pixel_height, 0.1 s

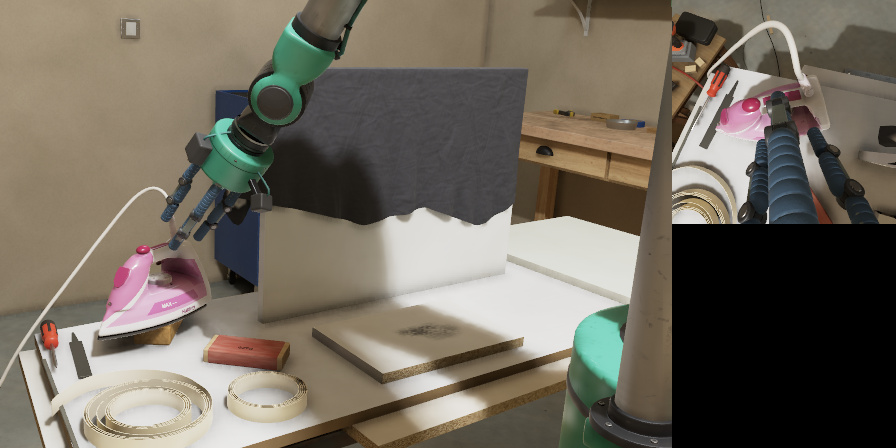R -230 342 1189, -53 79 30, 7 -32 95, 54. Camera 566, 1 26 97, 100 -5 0

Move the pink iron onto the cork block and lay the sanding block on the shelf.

R181227226500500500500
